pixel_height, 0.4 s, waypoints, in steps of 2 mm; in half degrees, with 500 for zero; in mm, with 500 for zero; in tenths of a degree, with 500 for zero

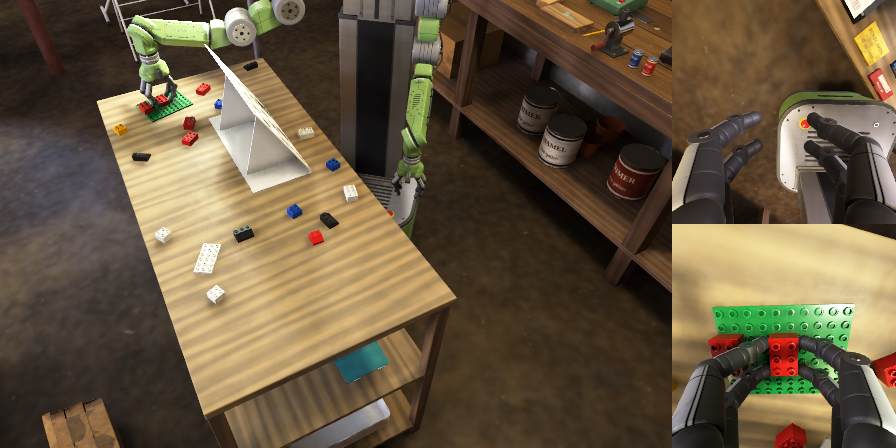R -629 1040 1585, -1 100 0, 75 1 66, 30, tips 18 -23 146, 18 23 146, -18 23 146, -18 -23 146. L 247 1361 1440, 0 100 0, -97 0 26, 49, tips 18 33 146, 18 -33 146, -18 -33 146, -18 33 146. Base. Camera 1865, -1 73 68, 100 2 0

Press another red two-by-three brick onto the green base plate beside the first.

R163092434500503500512t500494501i500506500m500507501r500493501 L407190252500500500501t500500500i500499500m500499500r500501500 B500500500
